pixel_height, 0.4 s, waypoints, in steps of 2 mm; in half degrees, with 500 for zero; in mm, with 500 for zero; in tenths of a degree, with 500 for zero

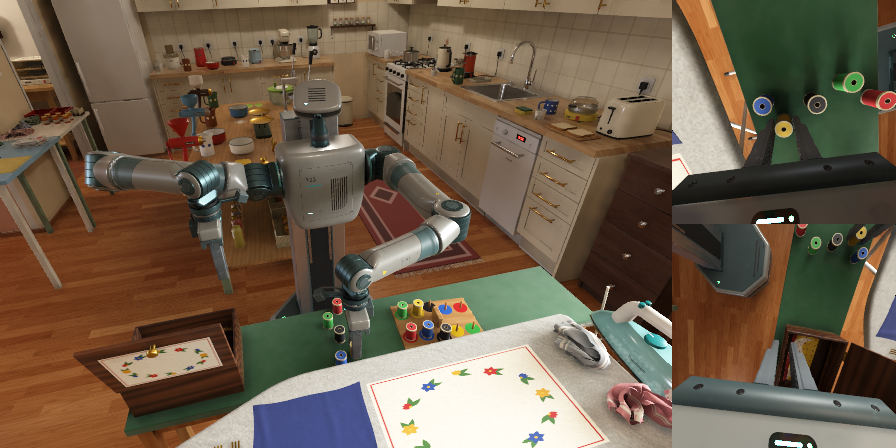R -307 597 725, 1 100 0, 29 0 -96, 20. L 28 803 645, 0 100 0, -15 0 99, 32. Base. Camera 1633, -2 54 84, 100 3 0

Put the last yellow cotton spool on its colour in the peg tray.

R222270518 L354346415500500500493 B500500500
